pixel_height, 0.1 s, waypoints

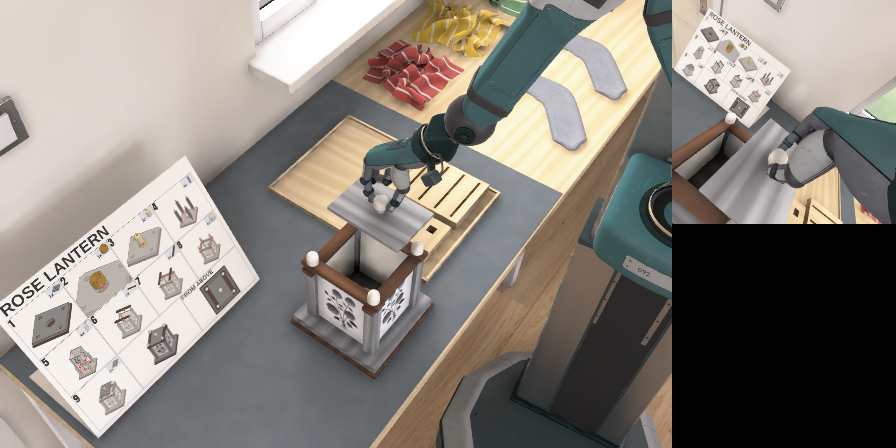R 69 920 809, -10 98 -14, -83 0 56, 11, tips 15 28 124, 15 63 125, 7 45 62. Base. Camera 1197, -1 77 64, 100 1 0

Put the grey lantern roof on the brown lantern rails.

R381199277500499500489t501511497i502490497m500500501 B539500514
